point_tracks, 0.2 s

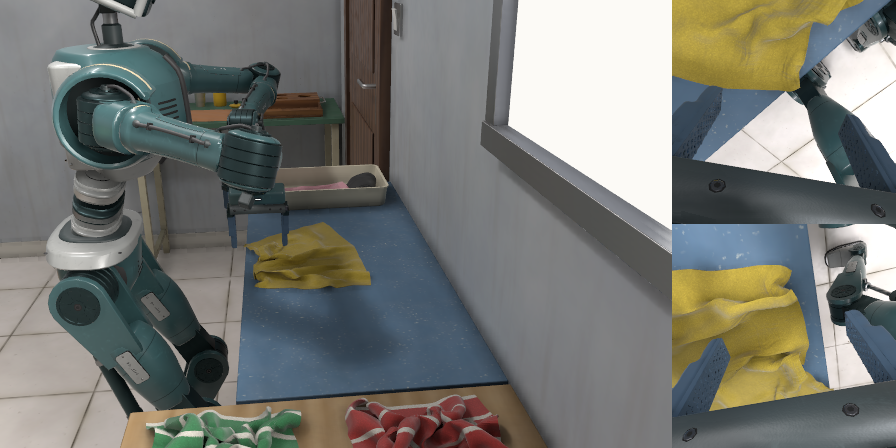R -160 33 1367, -1 88 48, -99 4 -9, 94. L -203 -33 1541, 2 93 36, -77 24 -59, 95. Base. Camera 1428, -2 -93 -37
0: (255.8, 187.1, 1.310)
1: (285.8, 237.7, 1.373)
2: (231.2, 240.1, 1.362)
10: (245.6, 159.9, 1.498)
11: (227.9, 214.8, 1.508)
12: (269.1, 203.6, 1.575)
base: (0.000, 0.000, 0.000)

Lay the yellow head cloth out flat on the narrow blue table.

0: (256.3, 199.7, 1.314)
1: (277.9, 250.8, 1.372)
2: (240.3, 252.6, 1.364)
10: (247.9, 171.1, 1.502)
11: (236.8, 223.8, 1.523)
12: (265.4, 215.9, 1.568)
